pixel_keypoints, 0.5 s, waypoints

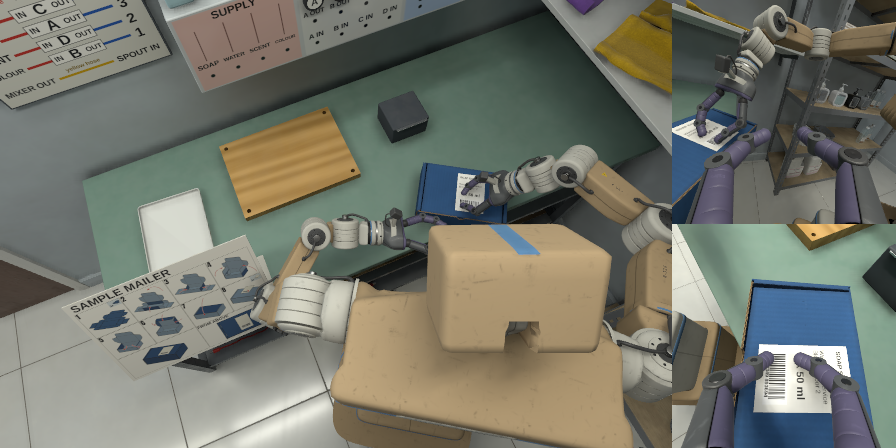R 353 -70 1185, -53 19 83, 19 -93 33, 22, tips 0 -20 145, 0 19 146. L 256 22 1046, 100 0 4, 3 77 -64, 30, tips 0 23 146, 0 -23 146. Base. Camera 1173, -4 -37 -93

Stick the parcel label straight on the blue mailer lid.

R683446492644474493645453493t500500501i500500501 L530567498579566507575547506t500500500i500500500 B500500500
